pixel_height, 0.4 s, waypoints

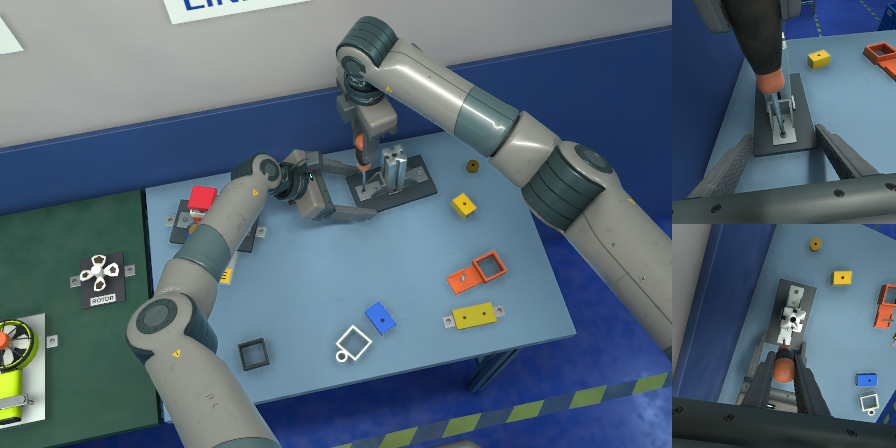R 25 944 603, 0 100 0, 42 0 -91, 27. L 17 1105 599, 70 67 24, 32 0 -95, 94. Base. Camera 1123, -3 90 43, 100 3 0

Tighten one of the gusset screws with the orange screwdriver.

R364147179500482500490 L359191019500500500494 B500500500
